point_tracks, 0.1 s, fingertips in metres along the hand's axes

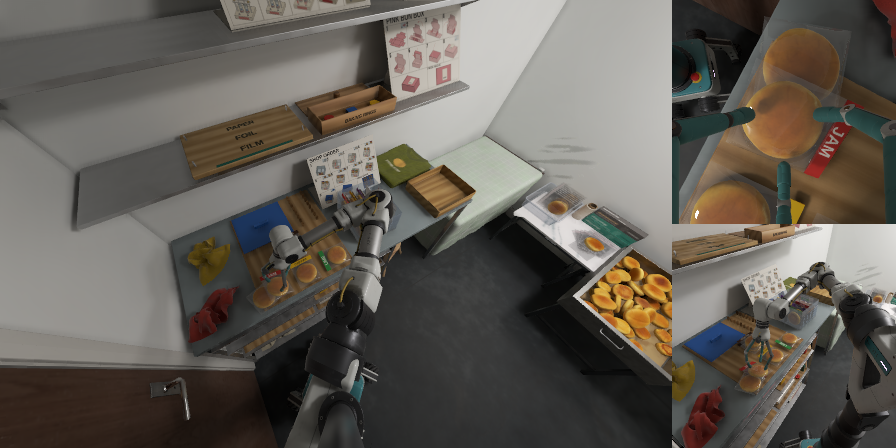R -259 260 1009, -21 72 66, -47 -67 57, 70, tips 0 -41 200, 36 21 200, -36 21 199. Base. Head -68 56. Camera 1054, 0 -55 -83
0: (278.8, 264.9, 0.930)
1: (280.8, 289.1, 0.983)
2: (274.3, 272.8, 1.035)
3 thumb: (0.000, -0.041, 0.200)
4 index: (0.036, 0.021, 0.200)
5 middle: (-0.036, 0.021, 0.199)
base: (0.000, 0.000, 0.000)
head: (-1.190, 0.982)

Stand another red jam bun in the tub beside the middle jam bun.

0: (278.1, 267.5, 0.940)
1: (280.2, 291.0, 0.996)
2: (273.9, 274.6, 1.046)
4 index: (0.035, 0.021, 0.200)
head: (-1.188, 0.982)
